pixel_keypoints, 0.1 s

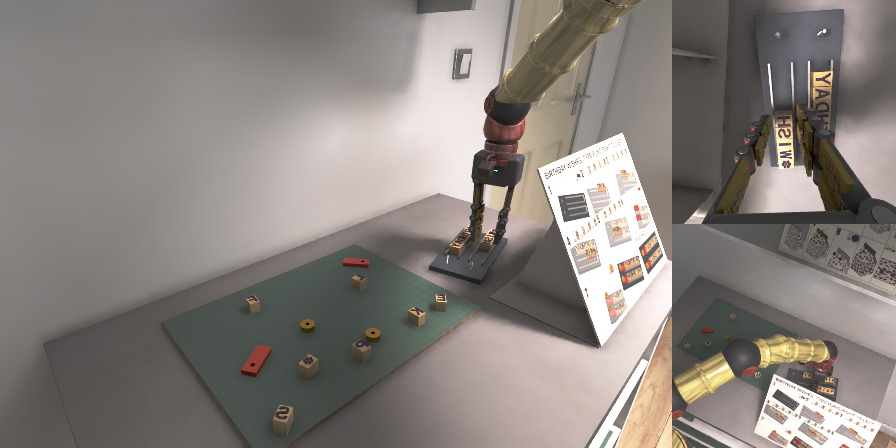R 338 19 900, 1 91 41, -82 -23 53, 34. Base. Camera 445, -1 -91 -40

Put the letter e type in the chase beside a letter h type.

R654434469657517467634507474 B500500500
